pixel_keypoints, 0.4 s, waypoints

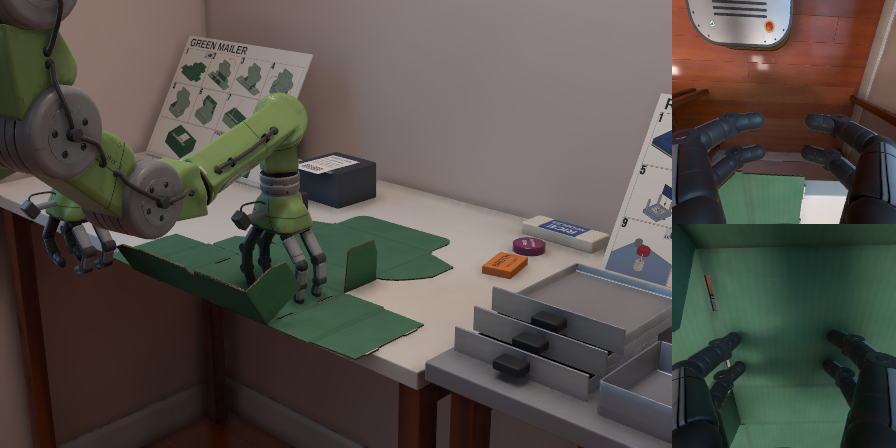R -82 91 1502, 1 94 33, -73 -22 64, 89, tips 18 -53 147, 18 53 146, -18 52 147, -18 -53 147. L -419 73 1591, 1 94 33, -73 -22 65, 37, tips 18 27 131, 18 -26 131, -18 -26 130, -18 26 130. Base. Camera 1373, -1 -94 -33

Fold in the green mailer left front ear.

R445488502470610503425584501t500500500i500497501m500500500r500506501 L275452523271546523292560521t500500500i500499500m500500500r500500500 B500500500
